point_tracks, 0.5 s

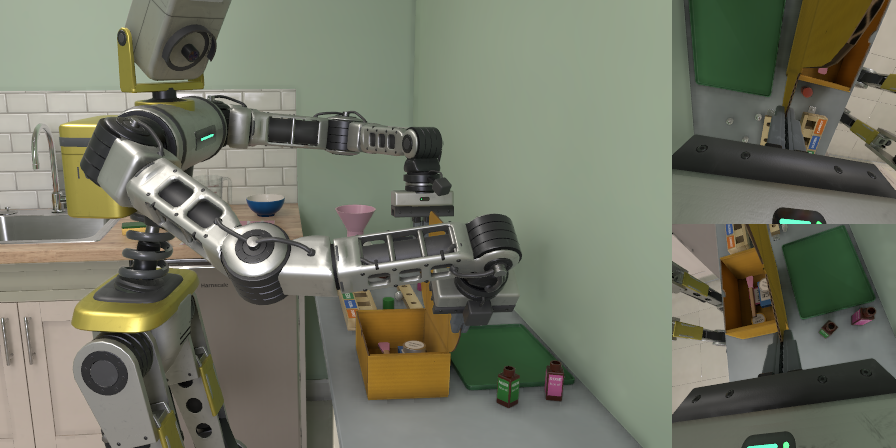R 184 147 1001, -4 59 81, 100 -2 7, 2. L 163 57 1280, 1 99 11, -100 2 -7, 2. Base. Camera 1366, 0 -97 -25
0: (476.0, 280.4, 0.904)
1: (451.7, 322.6, 1.000)
2: (466.1, 322.2, 1.002)
10: (421.1, 189.9, 1.266)
11: (415.4, 253.3, 1.279)
12: (426.6, 253.0, 1.281)
base: (0.000, 0.000, 0.000)

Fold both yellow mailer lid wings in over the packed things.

0: (452.3, 280.2, 0.905)
1: (442.7, 321.9, 1.003)
2: (456.6, 322.7, 1.000)
10: (412.5, 190.2, 1.264)
11: (409.7, 253.9, 1.275)
12: (419.4, 252.9, 1.281)
